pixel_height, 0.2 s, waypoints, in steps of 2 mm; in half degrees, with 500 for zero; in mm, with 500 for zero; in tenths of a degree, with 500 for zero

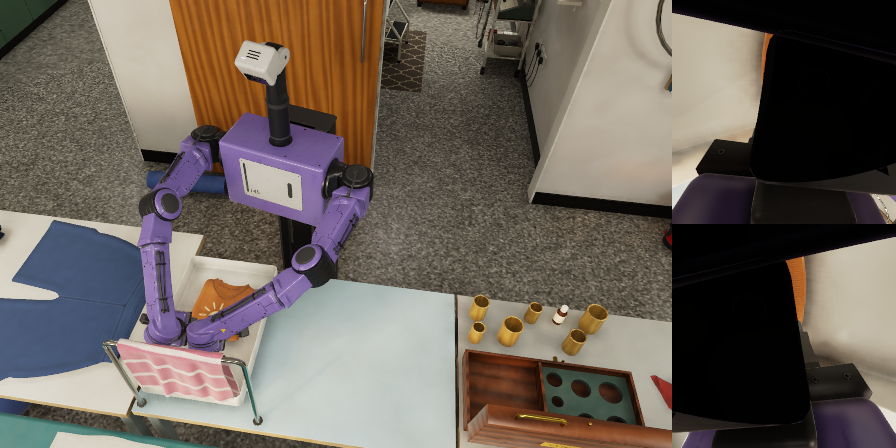R -421 1344 821, 8 81 58, -12 58 -80, 26. L -312 1343 805, 8 82 57, 12 -58 81, 26. Base. Camera 2215, 1 73 68, 100 -1 0

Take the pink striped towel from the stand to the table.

R187322450466500504500 L223327450467500505500 B500500500
